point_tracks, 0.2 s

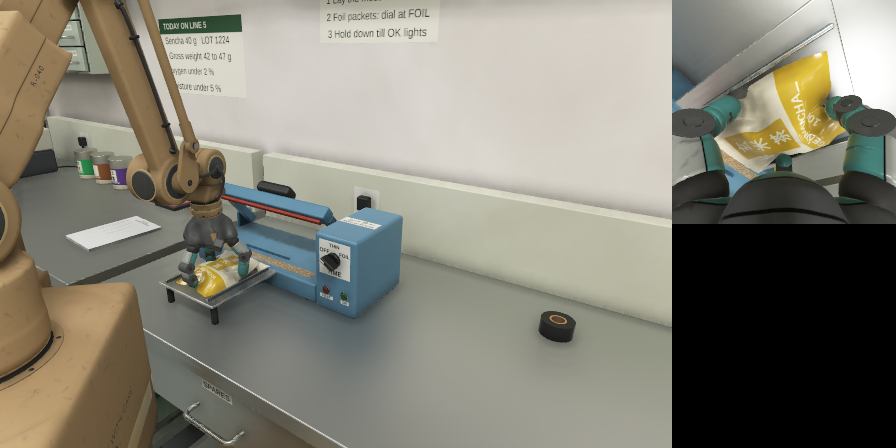R -254 90 939, 2 92 39, -99 -2 10, 94, tips 0 -58 120, 49 29 120, -49 28 120. Camera 501, 0 -93 -36
0: (206.6, 212.7, 0.893)
1: (240.5, 266.8, 0.934)
2: (187.9, 265.1, 0.945)
3: (0.000, -0.058, 0.120)
4: (0.049, 0.029, 0.120)
5: (-0.049, 0.028, 0.120)

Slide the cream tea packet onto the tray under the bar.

0: (206.4, 212.7, 0.893)
1: (242.2, 266.7, 0.933)
2: (186.1, 265.0, 0.945)
3: (0.000, -0.059, 0.120)
4: (0.052, 0.031, 0.120)
5: (-0.053, 0.030, 0.120)
